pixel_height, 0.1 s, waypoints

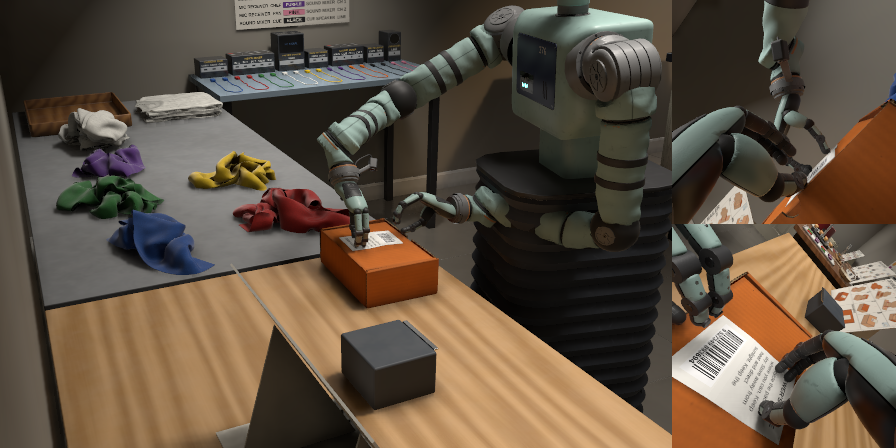R 35 596 1435, 0 100 -1, 26 -1 -97, 34, tips 12 17 104, 18 64 106, 3 64 105. L 127 584 1476, -78 53 -34, 51 85 16, 18, tips 12 -22 104, 18 -53 105, 3 -53 105. Base. Camera 686, -1 37 93, 100 2 0

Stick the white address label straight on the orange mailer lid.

R357239083502500500504t500498500i500500500m500505502 L409218110501499500497t500498501i501500501m500500500 B500500500
